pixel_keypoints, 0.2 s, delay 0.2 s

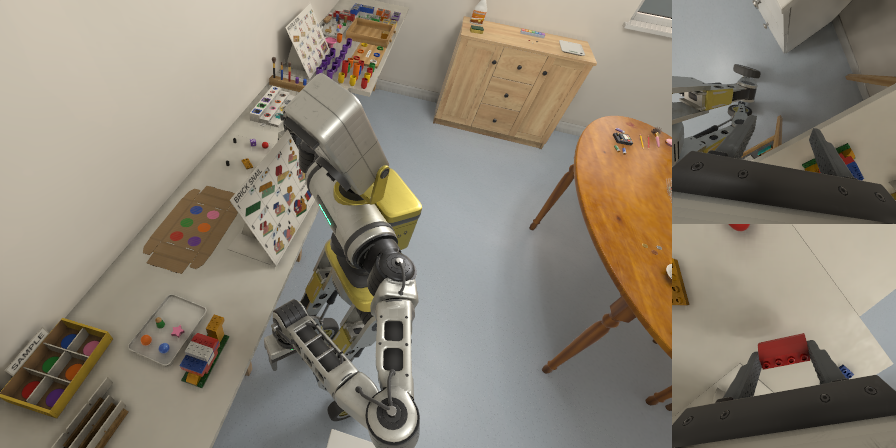R -194 -303 1662, -11 67 74, 72 -46 52, 62. L -116 336 962, -10 67 74, -88 30 -38, 74. Base. Camera 1892, 10 -67 -74

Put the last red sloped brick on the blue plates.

R433353458428395462441385460 L454666500436710500470686500 B500500500
